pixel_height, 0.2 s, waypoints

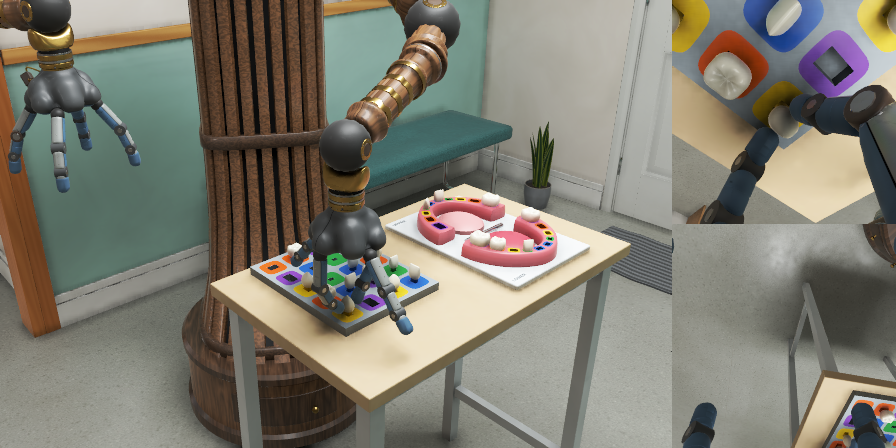R -505 457 1247, 0 100 0, 99 0 13, 195, tips 0 -110 179, 109 0 179, 0 109 179, -109 0 179. L 9 642 1035, 0 100 0, 76 0 65, 21, tips 0 20 179, 146 0 158, 0 -20 179, -141 0 162. Base. Camera 689, -1 43 90, 100 2 0

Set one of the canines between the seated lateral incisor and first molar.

R074161231 L346299046500500500492t500495500i500500500m500504500r496500496 B500500500
